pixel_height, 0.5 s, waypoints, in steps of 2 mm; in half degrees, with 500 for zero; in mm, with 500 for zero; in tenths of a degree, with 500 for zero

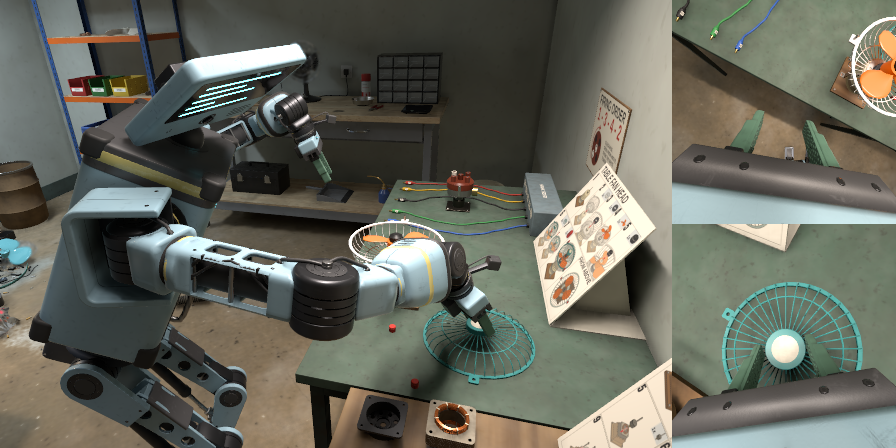R 283 616 788, 47 86 19, 38 -1 -93, 57. L -43 425 1241, 42 91 -1, -3 0 -100, 55. Base. Camera 1467, -2 43 90, 100 4 0

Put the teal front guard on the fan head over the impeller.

R479315434500500500486 L326173521
